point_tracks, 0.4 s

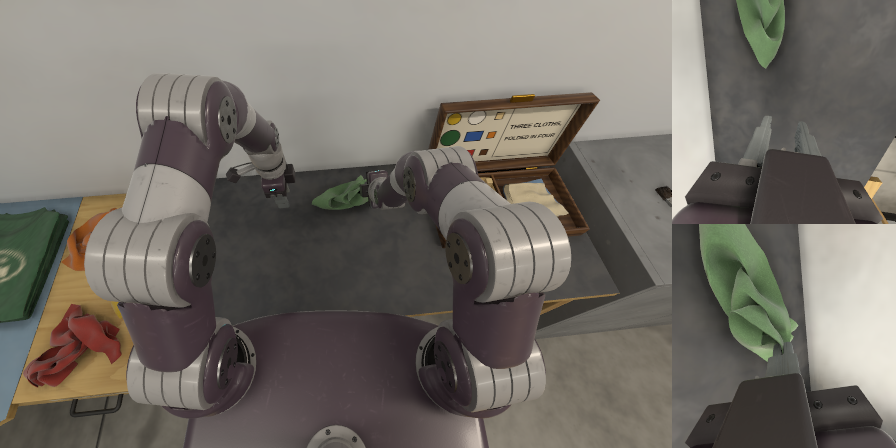R 102 -115 955, -11 -21 97, -11 -97 -22, 2. L -138 -72 837, 6 45 89, 7 89 -45, 36. Base. Head 0 60. Camera 834, 0 -49 -87
0: (378.9, 189.0, 0.839)
1: (369.5, 188.3, 0.958)
2: (368.9, 180.9, 0.953)
10: (271.3, 168.0, 0.730)
11: (282.2, 204.8, 0.824)
12: (282.4, 186.6, 0.849)
base: (0.000, 0.000, 0.000)
head: (-0.001, 1.051)

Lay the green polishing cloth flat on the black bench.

0: (380.4, 183.1, 0.810)
1: (370.6, 184.5, 0.929)
2: (369.8, 176.0, 0.924)
10: (271.3, 168.0, 0.729)
11: (282.2, 204.8, 0.824)
12: (282.3, 186.6, 0.849)
